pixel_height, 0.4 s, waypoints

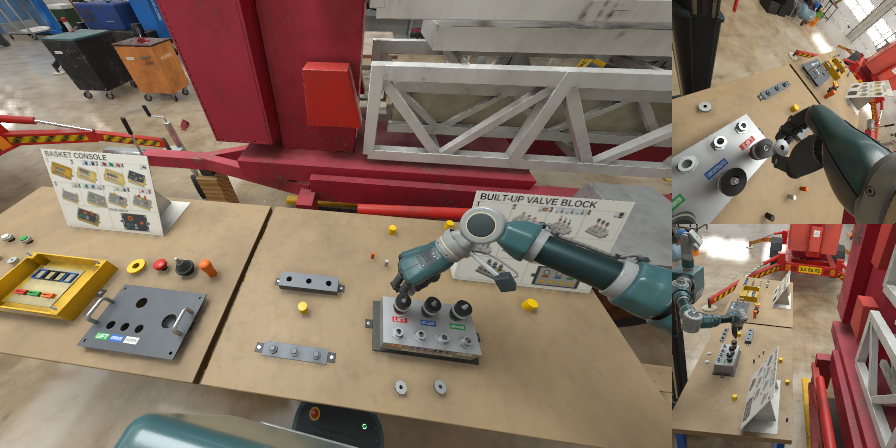R 179 515 236, 0 100 1, -97 0 -24, 20, tips 15 28 124, 24 62 126, 7 63 126, -10 42 56, -22 42 51. Base. Camera 698, 0 76 65, 100 0 0

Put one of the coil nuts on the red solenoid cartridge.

R407293171499493500485t501514497i499493498m500492497r500500500l501499501 B500500500
